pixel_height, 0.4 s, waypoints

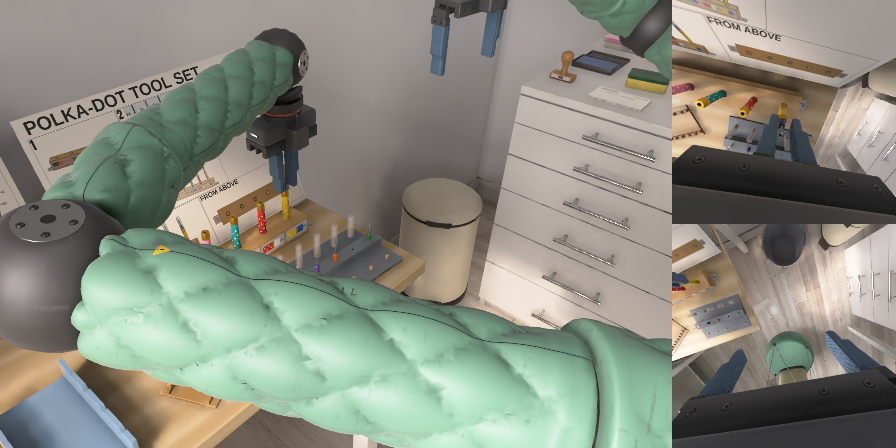R 199 312 867, 0 100 0, 76 0 65, 110. L -82 509 820, 0 100 0, 68 0 73, 18. Camera 620, 0 59 81, 100 -1 0

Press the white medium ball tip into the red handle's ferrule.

R464056308500500500500 L284172127500500501500
